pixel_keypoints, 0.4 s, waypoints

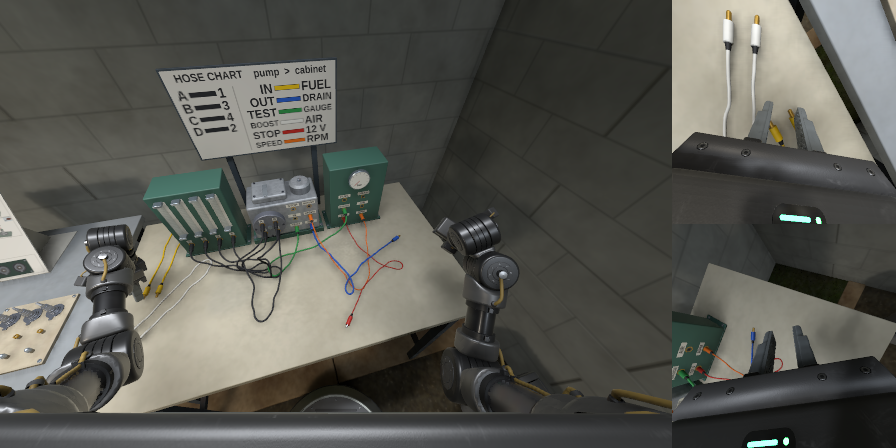R 338 44 674, 23 11 97, 77 59 -25, 25. L -620 216 692, -16 84 51, -86 -37 35, 31. Base. Head 0 48. Camera 718, 0 -67 -74

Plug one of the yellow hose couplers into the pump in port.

R623517500 L288539550294584525308588543 B500500500
